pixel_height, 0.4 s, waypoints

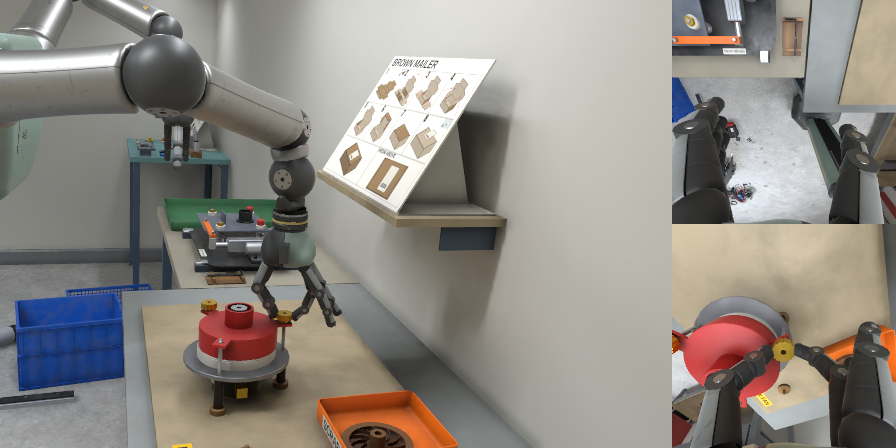R -55 417 1067, 1 100 0, 100 -1 -7, 20, tips 0 -20 145, 23 88 141, 0 17 146, -23 81 144. L -376 259 1629, 0 100 0, 24 0 -97, 126, tips 0 76 145, 23 -74 147, 0 -74 147, -23 -74 147. Base. Camera 572, 2 23 97, 100 -8 0

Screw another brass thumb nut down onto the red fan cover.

R285309155500489500502t500499500i500500500m500501500r500500500 L176159312500500500500 B500500500
